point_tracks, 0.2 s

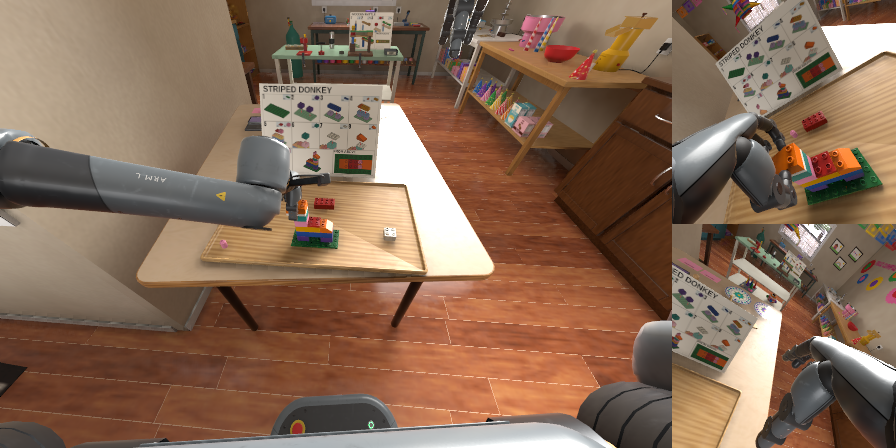R 214 -334 412, 0 68 73, 26 -70 66, 96, tips 17 -13 122, 29 106 123, 6 107 125, -18 107 121. L -100 -38 552, 3 67 74, 14 73 -66, 15, tips 16 -25 107, 26 -67 109, 6 -45 64, -14 -43 57. Base. Camera 1224, 0 -68 -73
0: (483.1, -64.4, 0.324)
1: (454.5, 47.2, 0.373)
2: (449.1, 36.6, 0.450)
3: (0.017, -0.013, 0.122)
4: (0.029, 0.106, 0.123)
5: (0.006, 0.107, 0.125)
6: (-0.018, 0.107, 0.121)
10: (284.9, 165.7, 0.463)
11: (294.6, 212.4, 0.541)
12: (294.4, 202.7, 0.564)
13: (0.016, -0.025, 0.107)
14: (0.026, -0.067, 0.109)
15: (0.006, -0.045, 0.064)
16: (-0.014, -0.043, 0.057)
base: (0.000, 0.000, 0.000)

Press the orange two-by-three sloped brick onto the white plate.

0: (482.3, -63.6, 0.325)
1: (454.0, 47.6, 0.374)
2: (448.7, 36.9, 0.451)
10: (285.2, 167.6, 0.466)
11: (294.6, 213.5, 0.545)
12: (294.4, 204.4, 0.567)
13: (0.016, -0.024, 0.107)
base: (0.000, 0.000, 0.001)
